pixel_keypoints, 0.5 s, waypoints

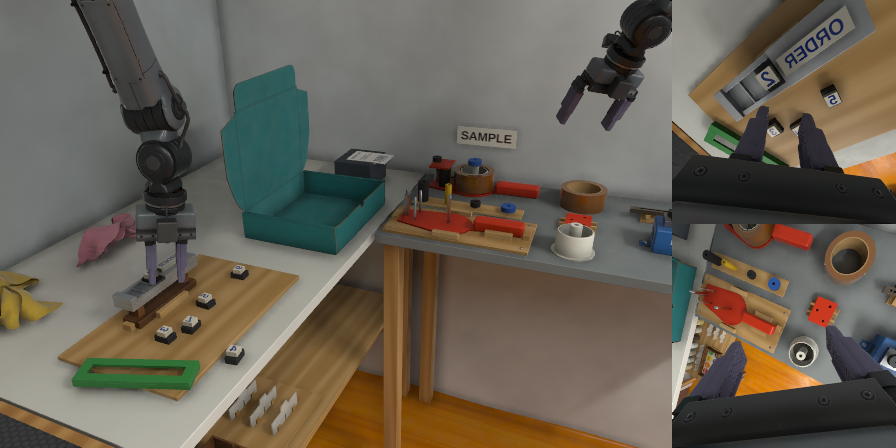R 508 -213 1159, -22 69 69, 97 9 21, 94. L -295 87 992, -9 93 35, 94 -3 33, 37. Base. Camera 593, -4 -90 -43

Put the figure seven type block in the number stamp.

R779265500 L352516465360592498332615468 B500500500
